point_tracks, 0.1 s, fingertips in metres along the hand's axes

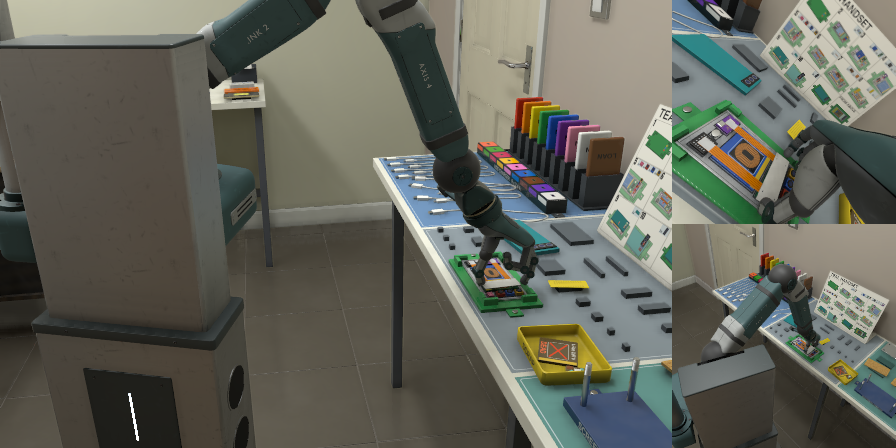R 296 98 1162, -4 92 38, 99 1 10, 42, tips 15 7 122, 15 85 121, 6 44 68. Base. Camera 573, -3 -92 -38
0: (512.6, 215.5, 1.116)
1: (485.3, 278.5, 1.159)
2: (519.6, 278.4, 1.165)
3 thumb: (0.015, 0.007, 0.122)
4 index: (0.015, 0.085, 0.121)
5 middle: (0.006, 0.044, 0.068)
base: (0.000, 0.000, 0.000)

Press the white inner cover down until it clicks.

0: (512.7, 213.9, 1.115)
1: (484.9, 277.0, 1.157)
2: (520.3, 277.0, 1.164)
4 index: (0.015, 0.088, 0.123)
5 middle: (0.006, 0.044, 0.073)
